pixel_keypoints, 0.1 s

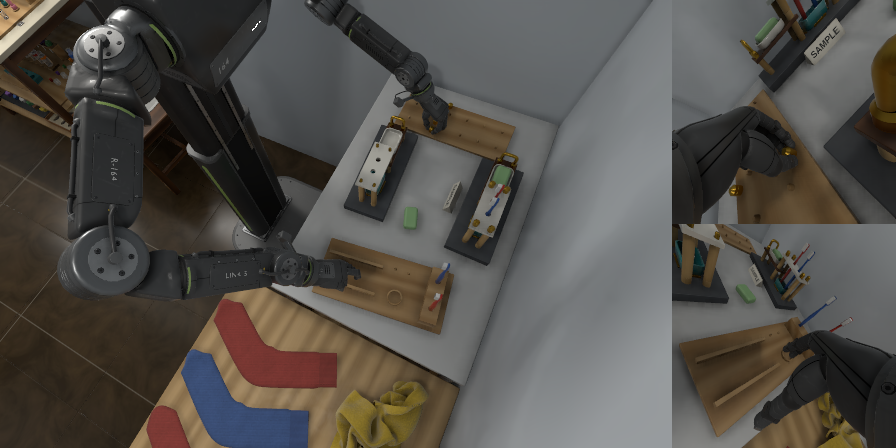R -2 124 883, 8 39 92, 99 -14 -2, 81, tips 13 -11 103, 20 89 104, 5 89 105, -8 34 56, -18 33 50. L 291 -290 1143, 8 39 92, -84 -47 28, 7, tips 13 -29 105, 20 -48 105, 5 -48 106, -8 -34 51, -17 -33 46. Base. Camera 978, -8 -39 -92

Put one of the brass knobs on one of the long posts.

Rt500500500i500500500m500500500l500500500 L601315498591354497597357499t500490497i499504499m500506497r500500498l500500499 B500500500
